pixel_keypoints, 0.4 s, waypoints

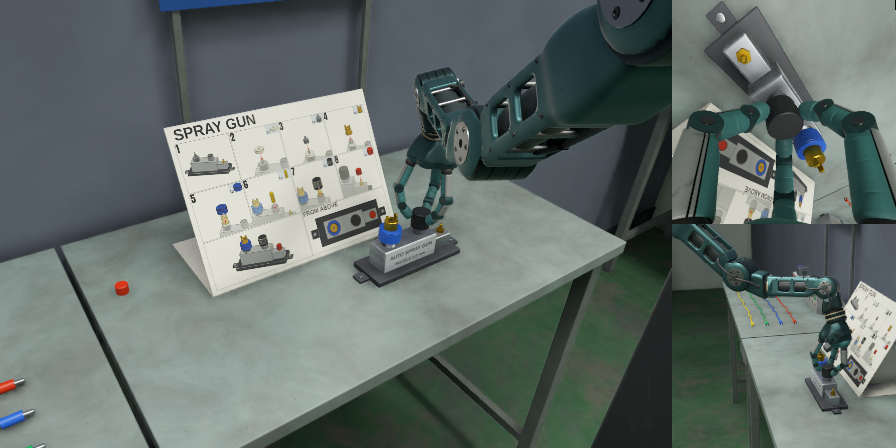R 162 -22 1063, -15 93 34, -44 24 -86, 32, tips 0 -25 153, 22 12 153, -21 12 153. Base. Camera 1498, 4 -84 -54

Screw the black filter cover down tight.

R606396485592483485576481514t500517493i481488490m518489490 B500500500
